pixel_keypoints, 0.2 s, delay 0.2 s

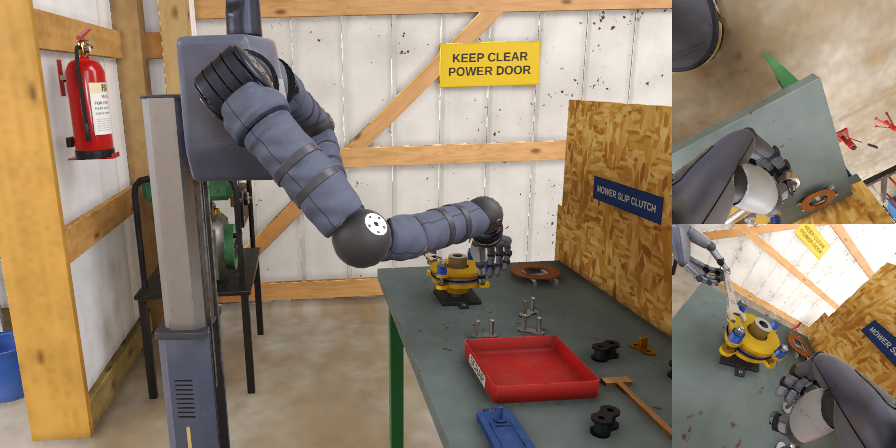R 327 113 1295, 11 90 42, 36 -43 83, 18, tips 15 30 125, 21 63 125, 4 63 126, -12 64 122, -27 66 109. L 178 43 1607, 95 4 30, 10 -97 -20, 0, tips 16 -40 123, 20 -51 124, 4 -55 126, -13 -53 122, -28 -69 109. Base. Camera 553, -3 -97 -24

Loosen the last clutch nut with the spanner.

R645502500644579502647569498t500500500i500500499m500500500r500499500l500500500 L523526498566522497565533497t503474488i499510495m500510495r501506497l500500500 B500500500
